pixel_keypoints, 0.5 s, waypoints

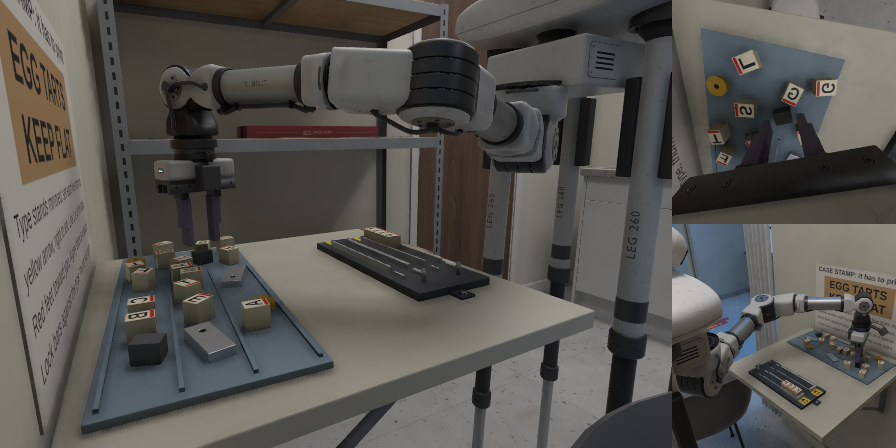R -216 19 640, 2 98 20, 66 -16 73, 35. Base. Camera 194, -2 -98 -20

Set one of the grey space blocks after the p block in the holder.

R360424505356538516377532494 B500500500
